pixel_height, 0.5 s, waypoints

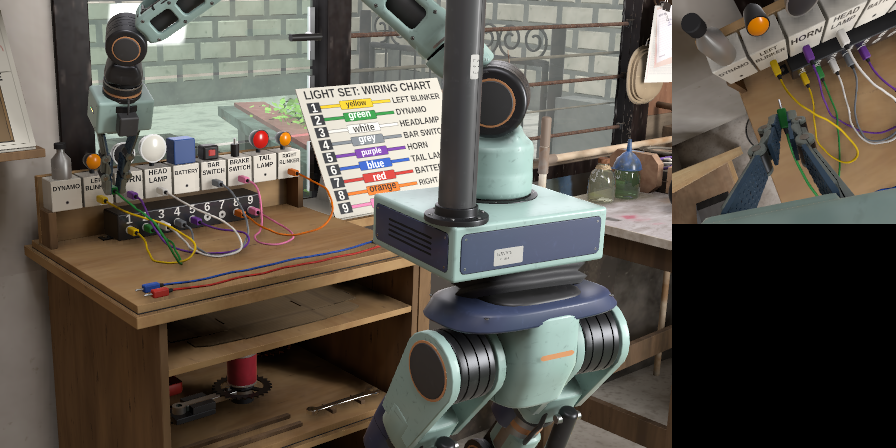R -386 374 1657, -20 91 37, 88 0 48, 12. Camera 530, 0 26 97, 100 -1 0

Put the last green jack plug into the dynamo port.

R077197119500483501488
